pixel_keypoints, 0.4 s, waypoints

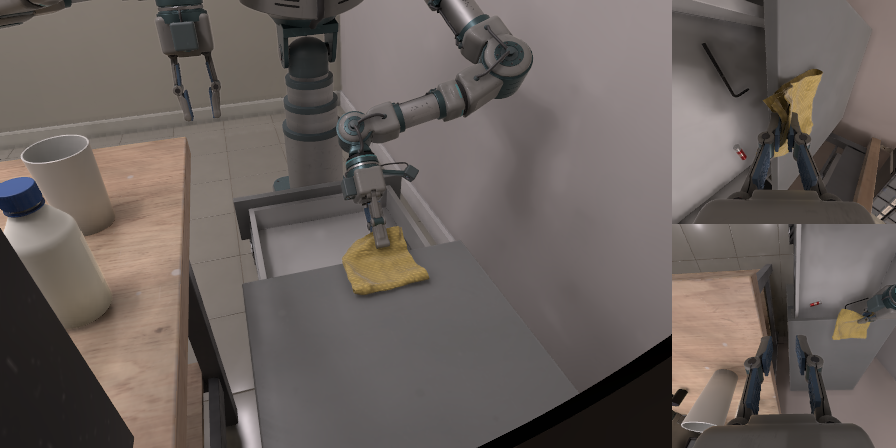R -213 -183 685, 6 87 49, 97 -16 18, 30. L 82 31 803, 21 96 -19, 13 -22 -97, 7. Camera 1139, -3 -79 -61

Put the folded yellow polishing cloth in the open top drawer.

R349203500 L534369393547472436542472431
